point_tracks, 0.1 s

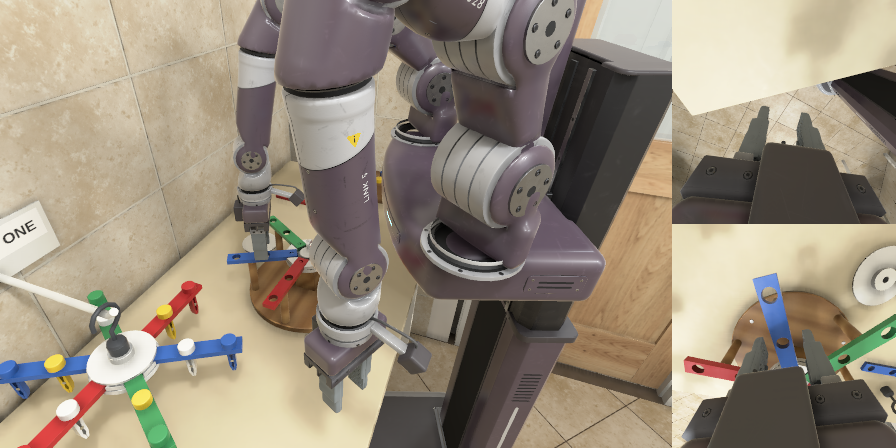R -164 50 875, -1 83 56, -9 -56 82, 46. L 12 220 529, 0 82 57, 72 -39 57, 38. Base. Camera 1465, 1 -83 -56
0: (255.3, 198.9, 0.808)
1: (260.0, 254.9, 0.848)
2: (262.0, 236.7, 0.903)
10: (345.7, 326.4, 0.461)
11: (359.0, 373.5, 0.545)
12: (328.6, 400.8, 0.512)
base: (0.000, 0.000, 0.000)

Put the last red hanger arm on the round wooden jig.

0: (259.3, 182.8, 0.830)
1: (260.1, 238.0, 0.871)
2: (268.9, 221.5, 0.925)
10: (346.2, 326.5, 0.461)
11: (359.4, 373.6, 0.545)
12: (329.0, 400.9, 0.512)
